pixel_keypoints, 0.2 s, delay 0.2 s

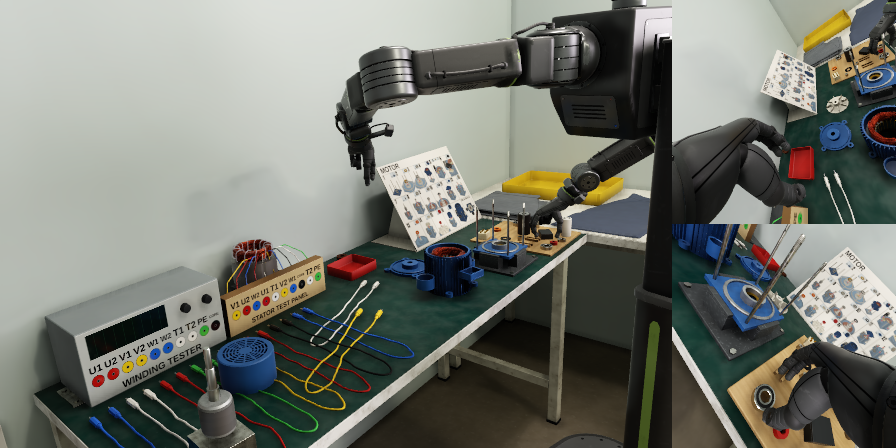R 643 30 1668, 8 95 29, -90 -6 44, 45, tips 12 11 104, 20 68 105, 5 69 105, -8 34 55, -18 33 50. L 82 -114 1381, 8 95 29, -15 30 -94, 45, tips 13 -11 104, 20 -68 105, 5 -68 105, -8 -34 55, -18 -33 50. Base. Camera 627, -8 -95 -29

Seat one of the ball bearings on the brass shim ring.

R710473505719529506697527506t500499500i500499500m500500500r500500500l500500500 L528360500530437497532427503t500500500i500500500m500499500l500500500
